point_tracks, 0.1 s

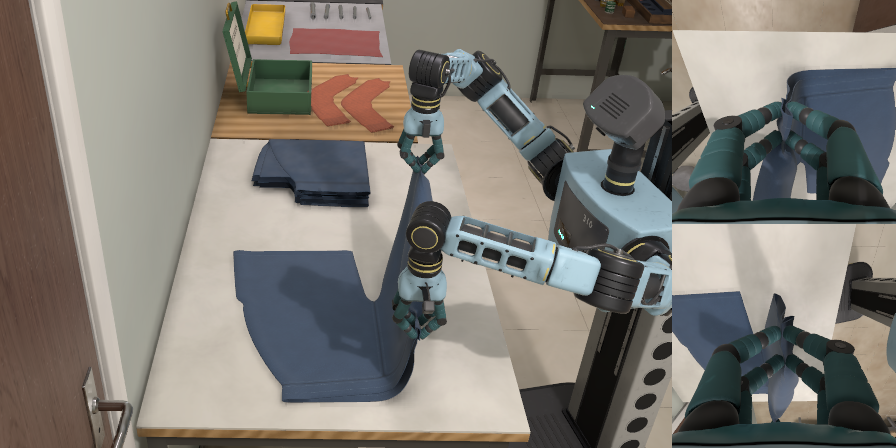R 181 -131 1703, -3 82 57, 100 2 2, 0, tips 18 -10 129, 19 6 128, -19 8 129, -19 -7 129. L 149 187 1430, -3 82 57, -100 -2 -3, 0, tips 19 9 129, 19 -7 129, -19 -8 129, -19 7 128. Base. Camera 1914, 3 -83 -56
0: (423.7, 112.7, 1.635)
1: (413.9, 162.5, 1.703)
2: (423.1, 162.7, 1.703)
3: (0.018, -0.010, 0.129)
4: (0.019, 0.006, 0.128)
5: (-0.019, 0.008, 0.129)
6: (-0.019, -0.007, 0.129)
10: (422.4, 273.4, 1.362)
11: (411.0, 325.1, 1.430)
12: (421.9, 325.3, 1.430)
13: (0.019, 0.009, 0.129)
14: (0.019, -0.007, 0.129)
15: (-0.019, -0.008, 0.129)
16: (-0.019, 0.007, 0.128)
base: (0.000, 0.000, 0.000)

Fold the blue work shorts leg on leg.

0: (423.6, 112.8, 1.635)
1: (413.9, 162.5, 1.703)
2: (423.1, 162.8, 1.703)
3: (0.018, 0.016, 0.113)
4: (0.019, -0.029, 0.100)
5: (-0.019, -0.029, 0.099)
6: (-0.019, 0.030, 0.099)
10: (422.5, 273.4, 1.362)
11: (411.0, 325.1, 1.430)
12: (421.9, 325.2, 1.430)
13: (0.019, -0.015, 0.113)
14: (0.019, 0.029, 0.100)
15: (-0.019, 0.028, 0.099)
16: (-0.019, -0.029, 0.100)
